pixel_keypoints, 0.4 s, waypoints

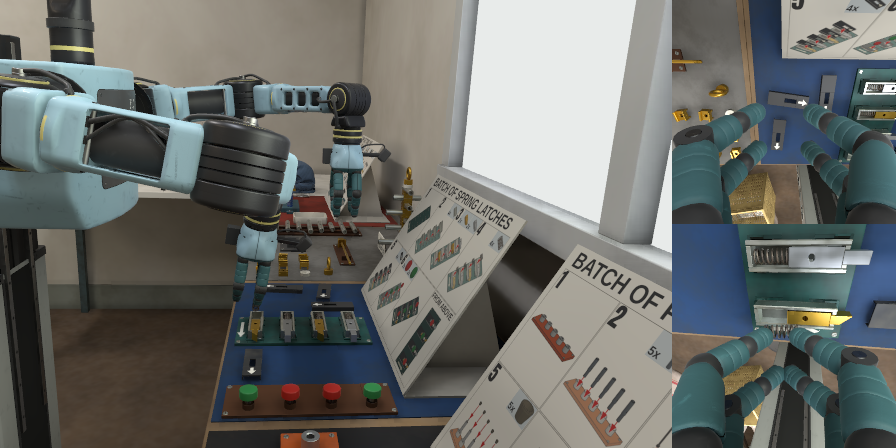R -155 123 938, -21 91 34, 10 37 -92, 12, tips 19 -16 131, 19 12 131, -19 6 130, -19 -7 130. L 17 -34 1116, -4 97 23, 10 23 -97, 30, tips 18 23 131, 19 -23 131, -19 -23 131, -19 23 131. Base. Camera 419, 4 -97 -24

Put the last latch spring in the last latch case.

R420520521412606516411614529t500503499i500496499m500496499r500503499 L510389500508479497506471503t500500500i500499500m500500500r500500500 B500500500
